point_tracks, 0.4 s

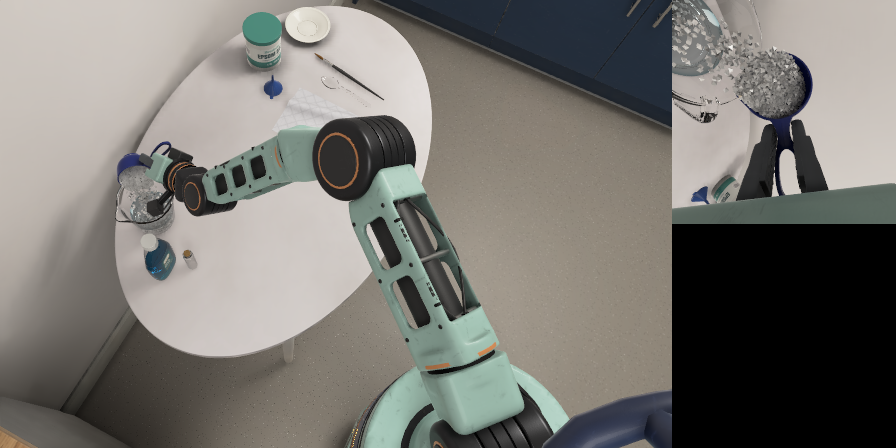R -385 -133 1194, -70 -34 62, -59 -21 -78, 16. Camera 1267, 7 -38 -92
0: (176.3, 174.4, 1.119)
1: (152.0, 159.8, 1.208)
2: (137.0, 154.5, 1.180)

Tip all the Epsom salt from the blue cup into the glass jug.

0: (186.5, 182.9, 1.140)
1: (147.0, 162.0, 1.198)
2: (139.6, 161.5, 1.180)
